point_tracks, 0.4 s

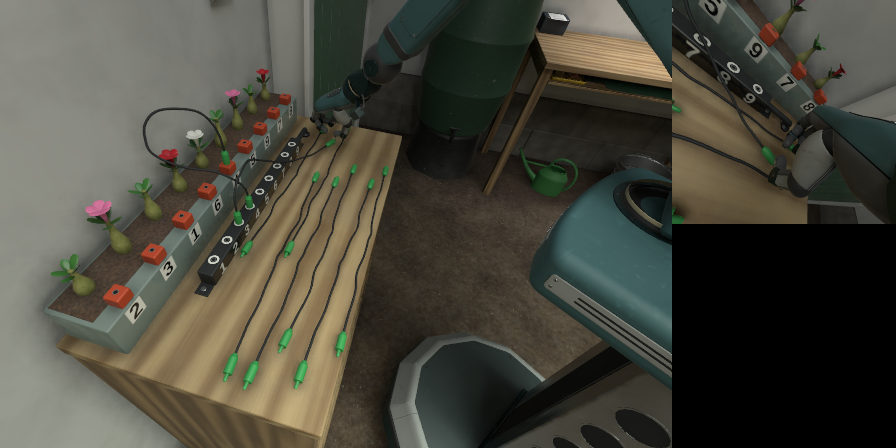R -12 -222 842, 2 58 81, -86 -40 31, 6, tips 17 31 107, 18 62 108, 6 43 74. Base. Camera 1335, 6 -69 -72
0: (328.4, 91.0, 0.745)
1: (334.9, 135.9, 0.838)
2: (325.8, 132.6, 0.846)
3: (0.017, 0.031, 0.107)
4: (0.018, 0.062, 0.108)
5: (0.006, 0.043, 0.074)
base: (0.000, 0.000, 0.000)

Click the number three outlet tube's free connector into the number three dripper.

0: (324.9, 97.5, 0.745)
1: (331.7, 141.7, 0.838)
2: (322.5, 138.4, 0.846)
4: (0.018, 0.062, 0.107)
5: (0.006, 0.044, 0.074)
